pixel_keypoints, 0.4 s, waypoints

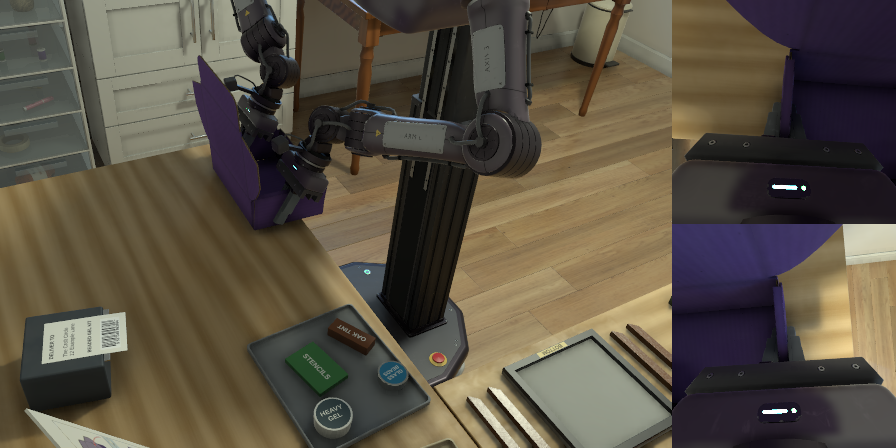R -220 -150 1432, -50 80 34, -47 -58 67, 9. L -113 -17 1285, -50 80 34, -47 -58 67, 9. Base. Camera 1623, 7 -78 -63

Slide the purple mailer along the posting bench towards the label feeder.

R424339509401411511398404507 L471413500440484497444494502 B500500500
